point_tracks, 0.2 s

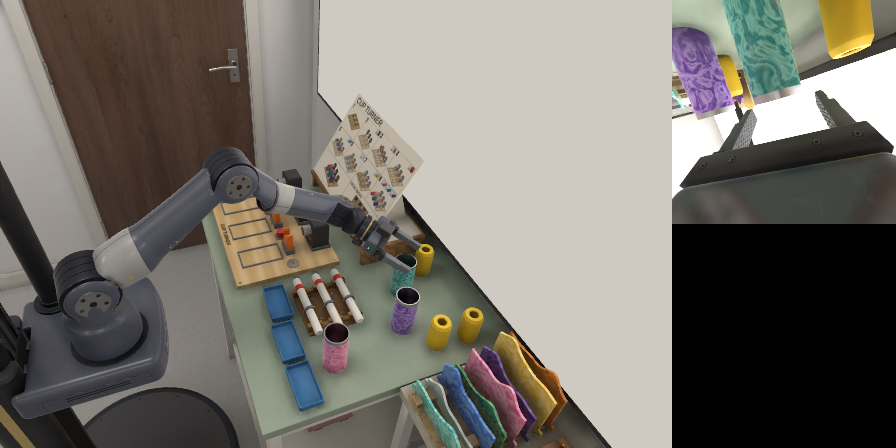R 194 85 1210, 84 54 -4, 40 -58 71, 86. Base. Camera 977, 5 -76 -65
0: (370.5, 231.1, 1.214)
1: (403.7, 269.2, 1.172)
2: (415.3, 243.4, 1.248)
base: (0.000, 0.000, 0.000)

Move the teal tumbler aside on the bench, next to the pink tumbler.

0: (370.0, 236.6, 1.228)
1: (402.9, 274.4, 1.186)
2: (414.4, 248.5, 1.261)
